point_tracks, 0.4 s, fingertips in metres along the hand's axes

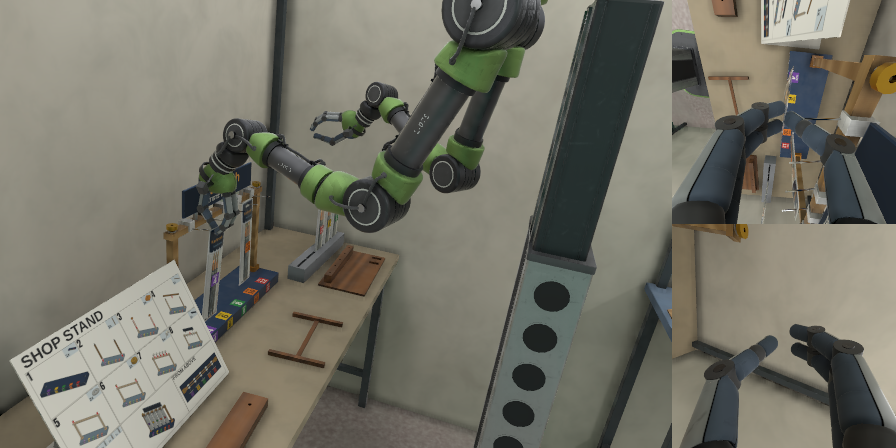R -60 -292 1601, -96 13 26, -26 -80 -54, 13, tips 0 -16 146, 12 15 147, -12 15 147. L -280 5 1205, -8 94 35, -94 -18 28, 0, tips 0 8 145, 12 -7 147, -12 -7 146. Base. Camera 794, 10 -93 -36
0: (352.8, 123.1, 1.570)
1: (317.4, 134.8, 1.611)
2: (314.5, 125.3, 1.592)
3 thumb: (0.000, -0.016, 0.146)
4 index: (0.012, 0.015, 0.147)
5 middle: (-0.012, 0.015, 0.147)
10: (216.6, 176.1, 1.164)
11: (213.1, 224.4, 1.208)
12: (220.5, 225.9, 1.202)
13 thumb: (0.000, 0.008, 0.145)
14 index: (0.012, -0.007, 0.147)
15 middle: (-0.012, -0.007, 0.146)
base: (0.000, 0.000, 0.000)

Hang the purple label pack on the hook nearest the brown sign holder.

0: (352.9, 123.1, 1.570)
1: (317.5, 134.8, 1.610)
2: (314.5, 125.2, 1.592)
10: (214.2, 174.5, 1.171)
11: (211.6, 222.8, 1.215)
12: (219.0, 224.2, 1.209)
13 thumb: (0.000, 0.000, 0.141)
14 index: (0.012, 0.001, 0.144)
15 middle: (-0.012, -0.001, 0.144)
